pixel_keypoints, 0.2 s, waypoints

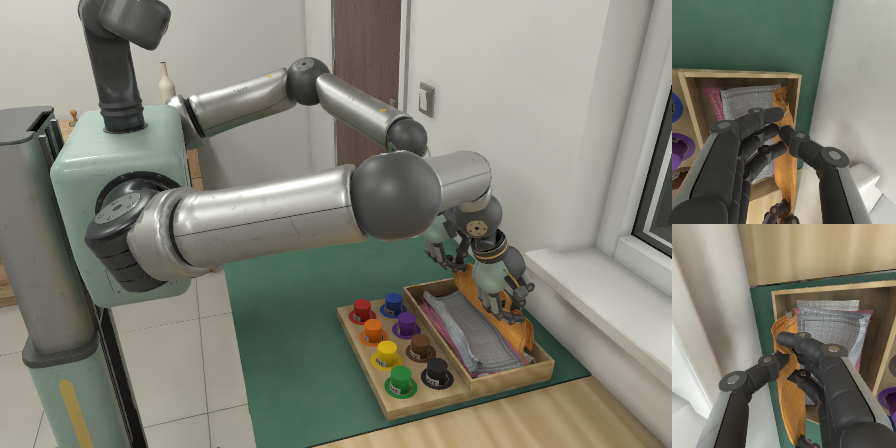R 330 158 965, 42 75 51, -87 50 -1, 0, tips 0 -3 142, 23 2 144, 0 14 148, -23 2 144. L 263 77 1118, 43 74 52, 86 -51 1, 0, tips 0 3 142, 23 -10 143, 0 -13 148, -23 -2 144. Base. Camera 721, -2 -89 -46

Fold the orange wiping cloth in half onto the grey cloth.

R658558500681621501669631500t500510495i500501500m500486495r500499500 L602489501624548500616555500t500490495i500500500m500514495r500502499 B500500500
